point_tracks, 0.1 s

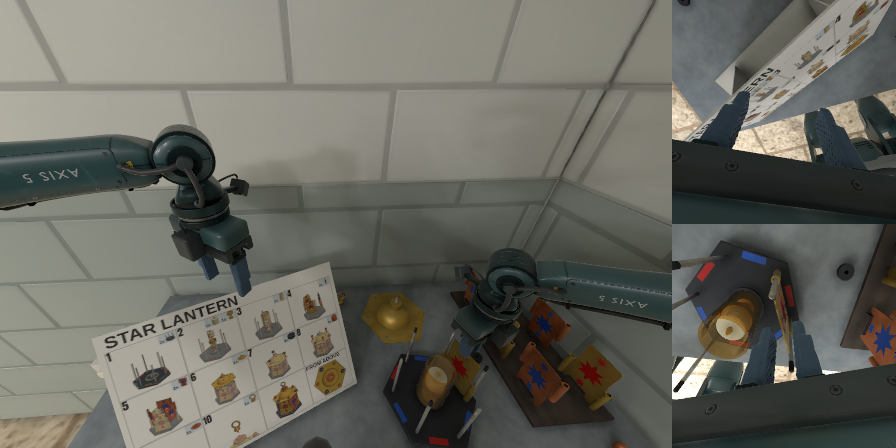R 274 253 476, 0 85 53, 91 -21 35, 18. L -183 93 391, -1 85 53, 89 25 -39, 68. Base. Camera 619, 0 -85 -53
0: (489.8, 308.2, 0.412)
1: (462.1, 350.2, 0.470)
2: (475.4, 342.8, 0.483)
10: (205.5, 216.6, 0.328)
11: (245.2, 287.5, 0.374)
12: (208.4, 269.5, 0.409)
base: (0.000, 0.000, 0.000)

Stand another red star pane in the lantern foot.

0: (503.4, 290.5, 0.417)
1: (473.1, 334.5, 0.473)
2: (488.9, 327.9, 0.486)
10: (205.6, 216.5, 0.328)
11: (245.3, 287.5, 0.374)
12: (208.4, 269.5, 0.409)
